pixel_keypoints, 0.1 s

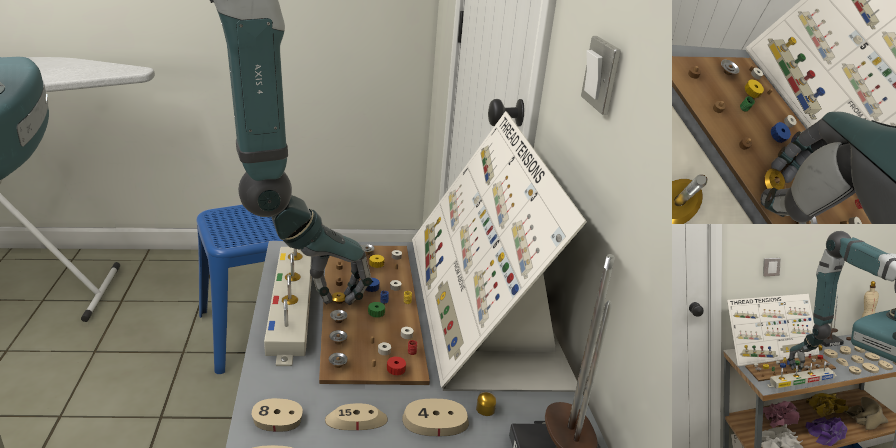R 4 115 1053, 0 89 46, 97 -11 22, 20, tips 15 29 124, 21 65 126, 4 62 125. Camera 615, 0 -89 -46

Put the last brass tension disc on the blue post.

R502500496494599498509595495t501506499i500496499m500500500
